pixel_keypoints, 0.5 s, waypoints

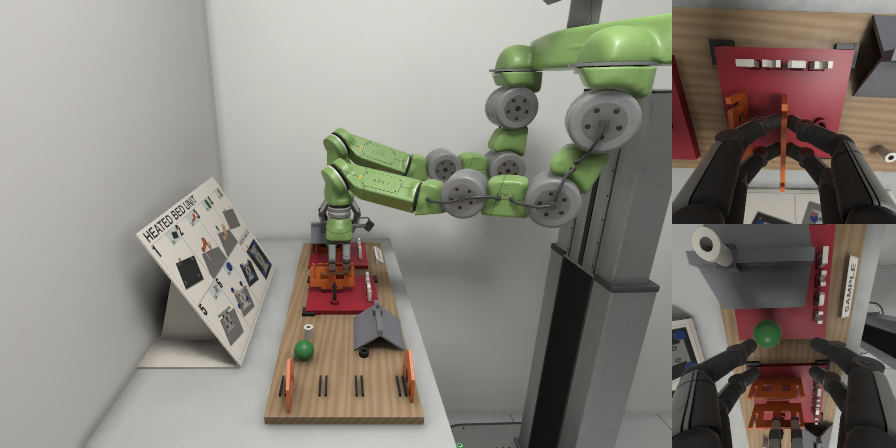R 12 7 1284, 1 95 32, 100 0 -1, 59, tips 18 -38 147, 18 37 147, -18 38 147, -18 -38 147. L 9 121 1121, 0 95 32, -1 32 -95, 0, tips 18 8 146, 18 -8 146, -18 -8 146, -18 8 146. Base. Camera 582, -1 -95 -33

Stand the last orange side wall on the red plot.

R503446500489502500516502500t500500500i500500500m500500500r500500500 L502508500502572498502565505t500481489i500528483m500528483r500472483 B500500500
